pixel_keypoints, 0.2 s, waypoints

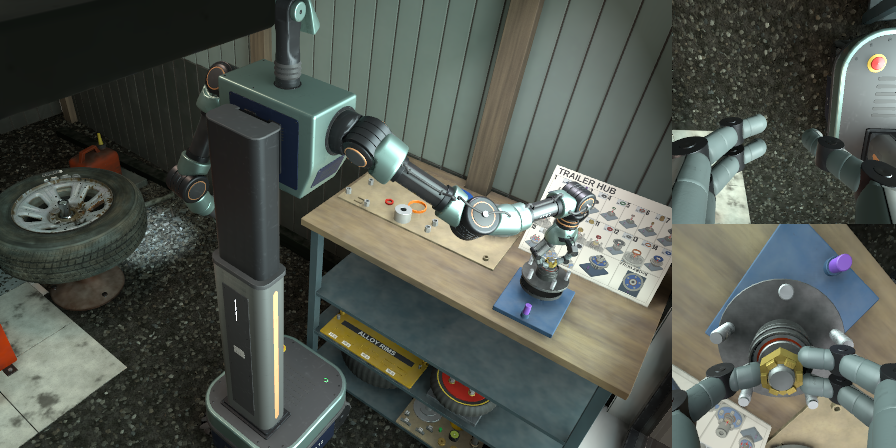R 617 117 1598, -7 79 61, -99 2 -14, 25, tips 0 -23 129, 12 18 131, -12 19 130. L -398 163 2078, -16 74 66, 72 54 -43, 30, tips 0 24 145, 12 -23 147, -12 -23 147. Base. Camera 2028, 6 -78 -62

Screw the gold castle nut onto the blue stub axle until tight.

R725510499717558497706556502t500509497i500493496m500493497 L395529500399569499389556501t500500500i500500500m500500500 B500500500
